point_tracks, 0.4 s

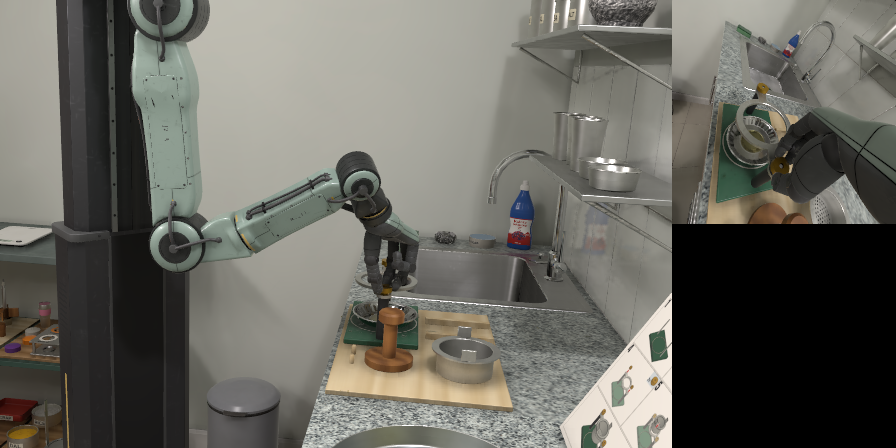R 96 118 1404, -5 97 24, 68 -14 72, 22, tips 18 35 148, 31 76 149, 8 76 148, -14 48 75. Base. Camera 1466, 5 -97 -22
0: (387.9, 223.6, 1.376)
1: (376.8, 284.4, 1.389)
2: (390.3, 280.2, 1.419)
3: (0.018, 0.035, 0.148)
4: (0.031, 0.076, 0.149)
5: (0.008, 0.076, 0.148)
6: (-0.014, 0.048, 0.075)
base: (0.000, 0.000, 0.000)

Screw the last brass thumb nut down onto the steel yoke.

0: (387.2, 222.9, 1.376)
1: (376.7, 281.8, 1.401)
2: (389.7, 281.3, 1.408)
3: (0.022, 0.054, 0.143)
4: (0.029, 0.066, 0.146)
5: (0.007, 0.068, 0.146)
6: (-0.014, 0.050, 0.070)
